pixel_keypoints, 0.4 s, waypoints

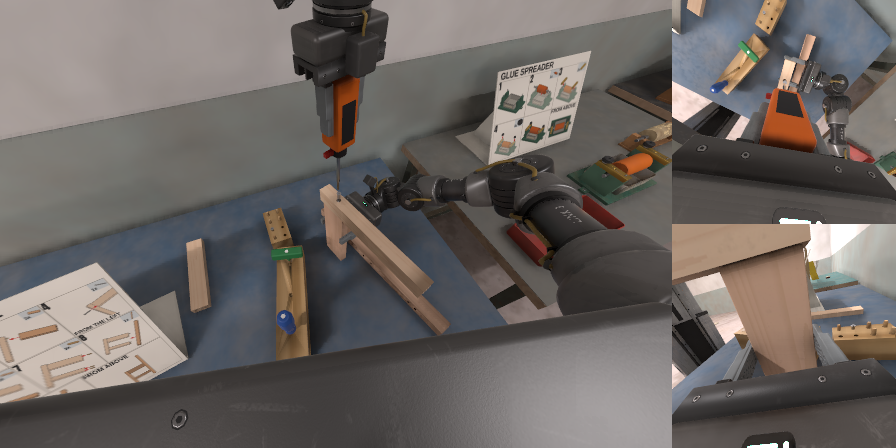R -5 14 627, -79 51 -35, -62 -65 45, 70. L 6 -158 361, 0 56 83, 75 -55 38, 42. Base. Camera 658, 0 -56 -83

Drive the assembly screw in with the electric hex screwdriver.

R531473502507522506488492500 L506217545515345528492366540 B500500500
